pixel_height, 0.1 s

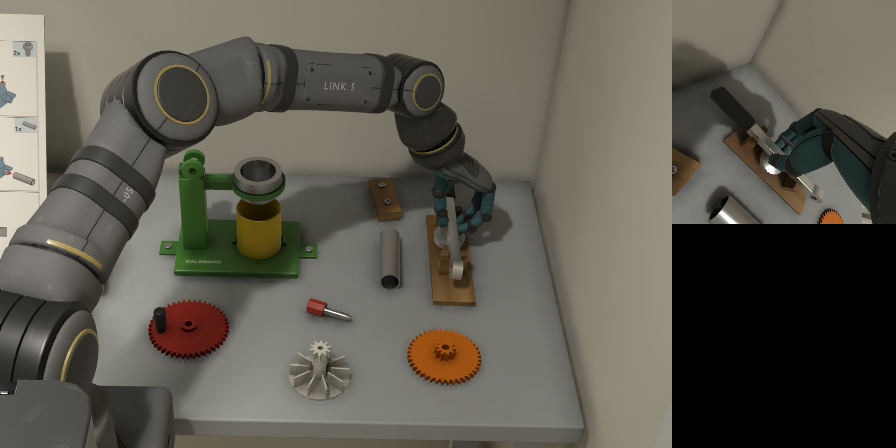R 174 863 1049, -17 99 0, 98 17 3, 7, tips 13 29 104, 17 49 105, 4 49 105. Base. Camera 911, 2 64 77, 100 -4 0

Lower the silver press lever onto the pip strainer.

R452209063500501500493t501513495i500490496m499496498 B500500500
